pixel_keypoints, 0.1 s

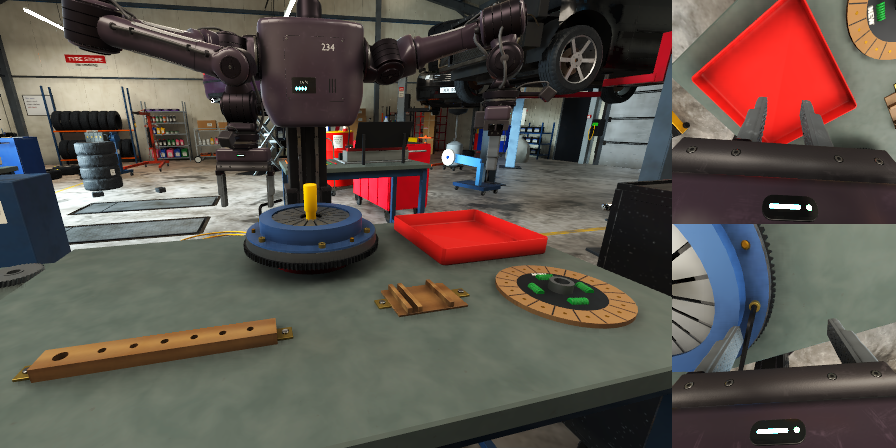R -205 -52 750, -1 96 29, -100 -1 0, 96. L 352 -137 733, 1 95 30, -45 27 -85, 37. Base. Camera 1135, -1 -96 -29

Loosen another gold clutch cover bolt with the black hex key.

R409386501429465501398465503 L660324499652411499653407499
